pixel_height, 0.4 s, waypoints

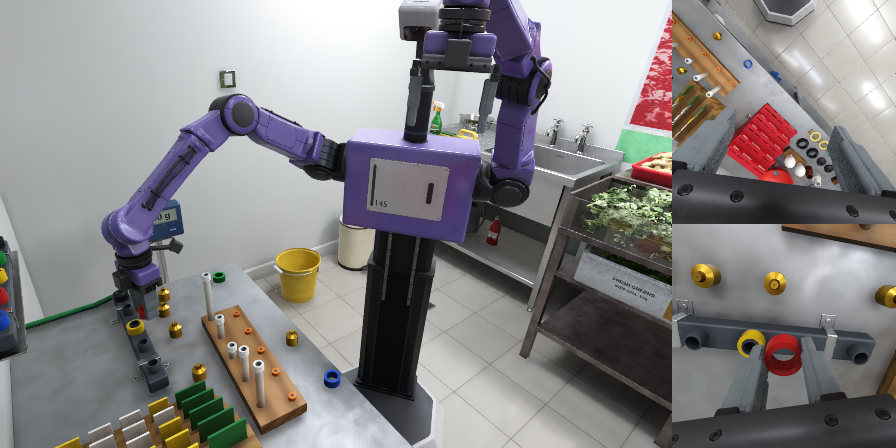R -402 586 716, 0 100 1, 81 0 -59, 35. L 176 122 623, 0 100 0, 96 0 -28, 94. Base. Camera 704, 2 44 90, 100 -4 0

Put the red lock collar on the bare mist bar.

R136318125499500500496 L445119581500500500500 B500500500
